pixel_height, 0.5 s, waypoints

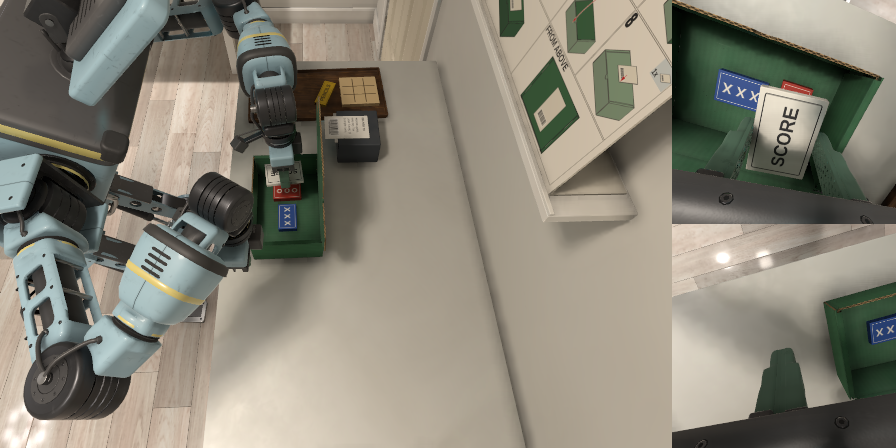R -151 730 323, 0 100 0, -2 0 100, 0. L -97 784 571, 0 100 0, -16 0 99, 57. Base. Camera 898, 3 87 48, 100 -3 0

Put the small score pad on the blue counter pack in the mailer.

R244259168501499500501 L286207054499508499490 B500500500
